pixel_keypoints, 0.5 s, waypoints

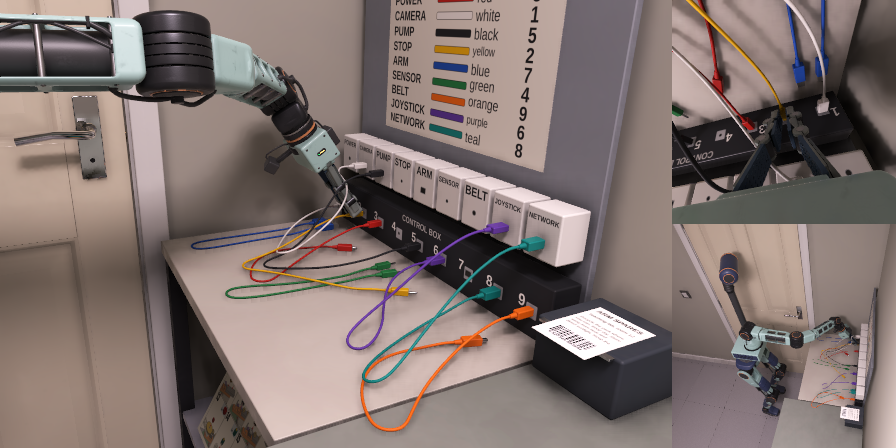R 29 -37 1157, 50 70 51, -44 -30 85, 10. Base. Camera 405, 1 -94 -33

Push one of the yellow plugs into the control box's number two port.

R486404503519472506514468499 B500500500
